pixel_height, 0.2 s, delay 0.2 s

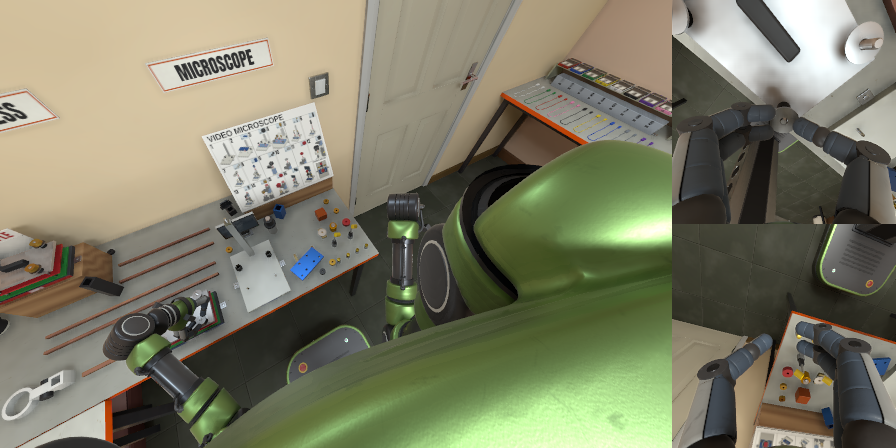R 218 692 392, 0 100 0, -63 0 -78, 26, tips 0 -22 145, 12 21 147, -12 21 146. L -439 786 115, 0 100 0, 36 0 93, 17, tips 0 17 129, 12 -17 130, -12 -17 130. Base. Camera 879, 0 85 52, 100 0 0

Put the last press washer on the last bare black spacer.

R396231187t500500500i500501499m500500500 L202319080500500500496t500498498i500502499m500501499 B500500500
